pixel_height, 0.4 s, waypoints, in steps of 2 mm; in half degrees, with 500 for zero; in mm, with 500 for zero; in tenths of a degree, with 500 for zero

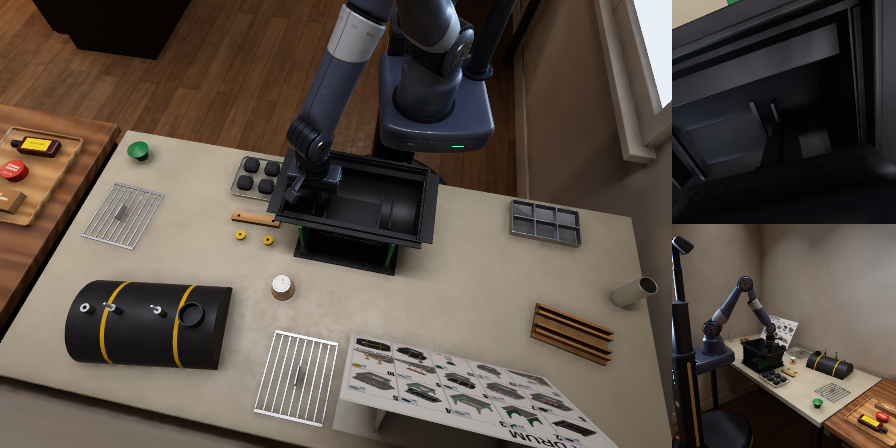R -33 782 479, 3 100 0, -98 3 21, 4. Base. Camera 1630, 1 88 47, 100 -1 0

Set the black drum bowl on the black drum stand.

R316198426499500495496 B500500500
